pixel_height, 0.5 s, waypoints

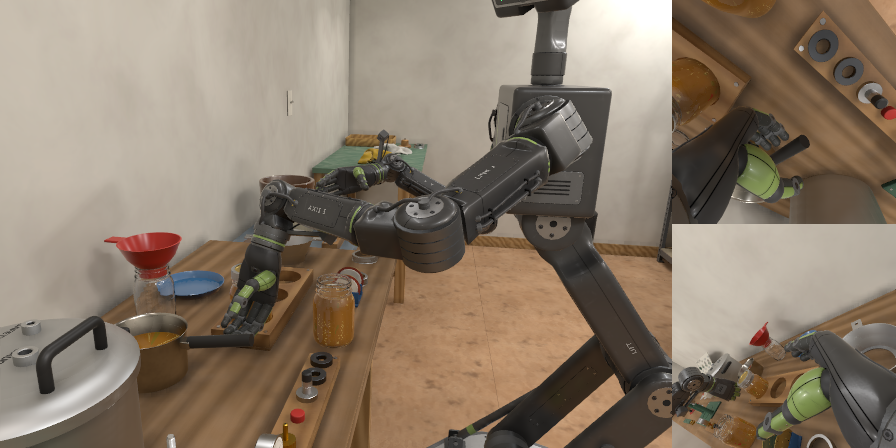R 18 273 1305, -18 16 -97, -98 1 19, 96, tips 15 -12 123, 21 106 124, 4 106 125, -13 107 122, -28 104 102. L -156 394 779, -42 43 -80, -4 -89 -46, 52, tips 15 -13 124, 21 -80 125, 4 -80 125, -12 -81 122, -27 -83 110. Base. Camera 500, 0 27 96, 100 -1 0

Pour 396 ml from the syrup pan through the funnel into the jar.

R342185227 L235332090495505496499t500500499i500500500m500501500r500500500l500500500 B500500500
